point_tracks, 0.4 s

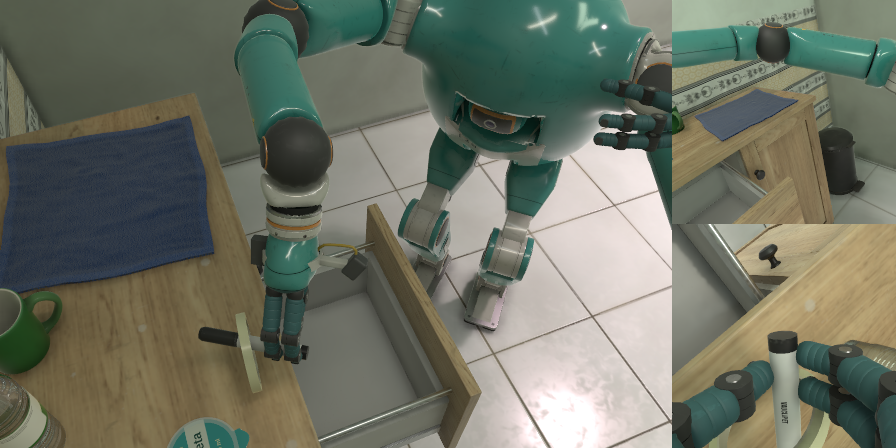R -55 140 685, -6 91 41, -18 39 -90, 12, tips 0 -14 146, 12 14 147, -12 15 146. L 344 -146 723, -93 -22 30, 38 -53 76, 126, tips 0 75 145, 12 -74 147, -12 -74 147. Camera 1524, -1 -62 -78
0: (291.6, 251.2, 0.636)
1: (291.5, 333.9, 0.699)
2: (284.9, 349.3, 0.671)
3: (0.000, -0.014, 0.146)
4: (0.012, 0.014, 0.147)
5: (-0.012, 0.015, 0.146)
10: (718.7, 122.3, 0.687)
11: (611.3, 85.4, 0.779)
12: (609.2, 129.8, 0.668)
13: (0.000, 0.075, 0.145)
14: (0.012, -0.074, 0.147)
15: (-0.012, -0.074, 0.147)

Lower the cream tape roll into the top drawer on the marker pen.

0: (289.9, 246.9, 0.630)
1: (289.2, 333.5, 0.688)
2: (284.8, 343.3, 0.670)
3: (0.000, -0.006, 0.143)
4: (0.012, 0.007, 0.144)
5: (-0.012, 0.008, 0.144)
10: (718.8, 122.2, 0.687)
11: (611.3, 85.3, 0.779)
12: (609.3, 129.7, 0.668)
